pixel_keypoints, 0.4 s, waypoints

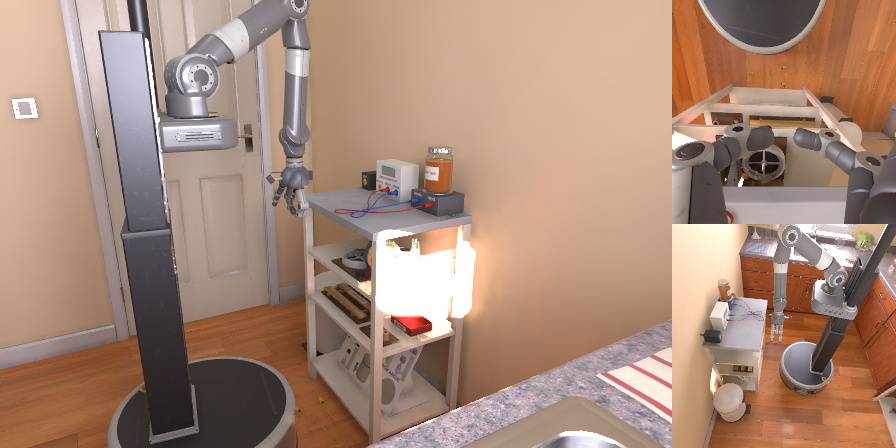R -142 -33 1607, -1 94 33, -47 -30 83, 20, tips 0 -23 158, 30 125 157, 0 21 160, -30 125 157. Base. Camera 1292, -1 -95 -30

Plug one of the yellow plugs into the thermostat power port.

R459491524462540527459535521t500500500i500500500m500500500r500500500 B500500500
